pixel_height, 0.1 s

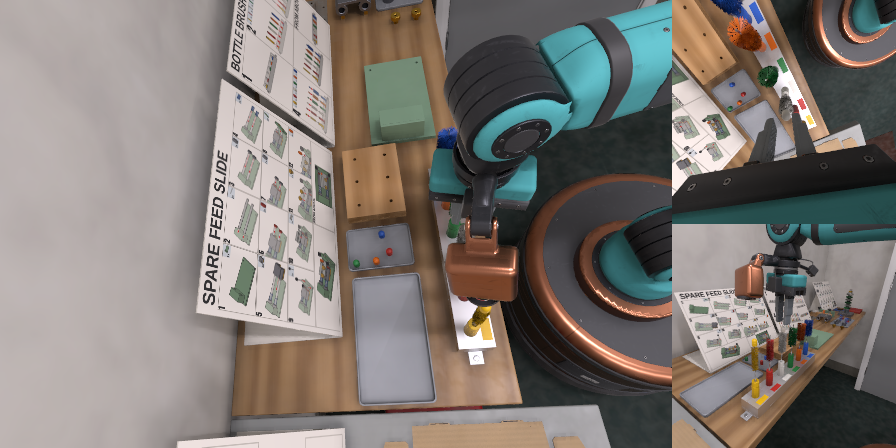R 96 505 244, 0 100 0, 97 0 -22, 23. Camera 731, -16 89 44, 98 18 0

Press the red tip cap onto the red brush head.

R457211233500500500500
